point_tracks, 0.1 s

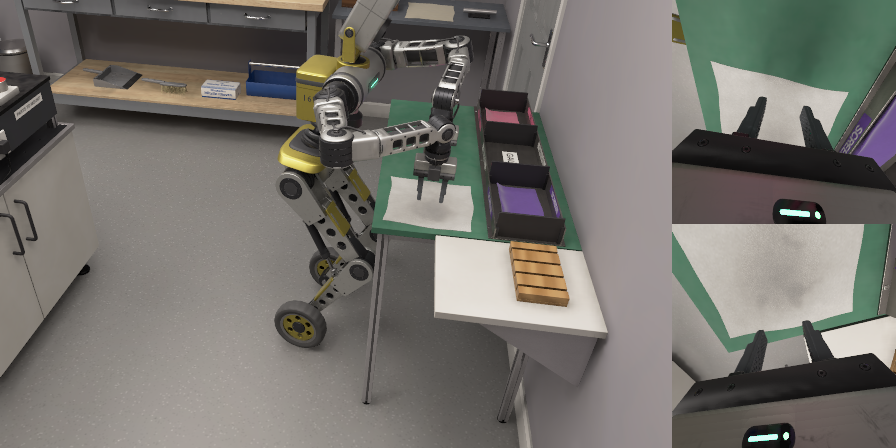R 264 -77 1704, -4 81 58, 98 14 -13, 50. L 302 -189 1866, -4 81 58, 98 14 -13, 48. Base. Camera 1002, 4 -81 -58
0: (435.2, 158.0, 1.634)
1: (417.0, 193.8, 1.709)
2: (442.2, 197.1, 1.699)
10: (439.0, 125.6, 1.796)
11: (444.8, 162.5, 1.861)
12: (422.6, 159.8, 1.870)
base: (0.000, 0.000, 0.000)

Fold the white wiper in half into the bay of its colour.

0: (434.6, 161.5, 1.641)
1: (416.4, 197.0, 1.716)
2: (441.5, 200.4, 1.707)
10: (438.5, 129.0, 1.803)
11: (444.3, 165.7, 1.868)
12: (422.2, 162.9, 1.877)
